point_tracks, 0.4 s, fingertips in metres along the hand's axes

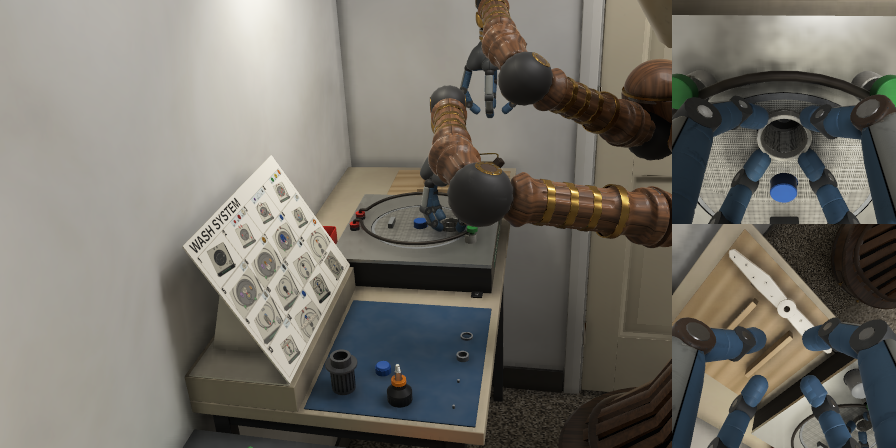R 417 -313 1910, 9 90 42, -26 43 -86, 55, tips 0 -37 179, 37 0 179, 0 38 179, -37 0 179. L 271 -9 1678, 9 90 43, 50 33 -80, 48, tips 0 34 178, 34 0 178, 0 -34 178, -34 0 178. Camera 1679, -10 -90 -43
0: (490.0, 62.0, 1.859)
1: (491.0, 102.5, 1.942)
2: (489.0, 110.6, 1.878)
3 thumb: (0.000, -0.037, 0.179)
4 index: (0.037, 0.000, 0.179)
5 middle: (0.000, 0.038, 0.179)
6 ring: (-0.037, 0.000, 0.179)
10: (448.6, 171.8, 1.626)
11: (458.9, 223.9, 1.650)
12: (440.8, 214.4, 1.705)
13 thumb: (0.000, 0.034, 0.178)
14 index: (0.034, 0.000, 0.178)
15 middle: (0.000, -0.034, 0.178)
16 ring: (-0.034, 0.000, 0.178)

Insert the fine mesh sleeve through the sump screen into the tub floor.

0: (490.0, 62.0, 1.859)
1: (491.0, 102.4, 1.942)
2: (489.1, 110.6, 1.878)
4 index: (0.038, 0.000, 0.179)
10: (448.3, 171.2, 1.626)
11: (459.5, 223.6, 1.648)
12: (440.0, 213.5, 1.707)
13 thumb: (0.000, 0.038, 0.178)
14 index: (0.037, 0.000, 0.179)
15 middle: (0.000, -0.036, 0.179)
16 ring: (-0.037, 0.000, 0.179)
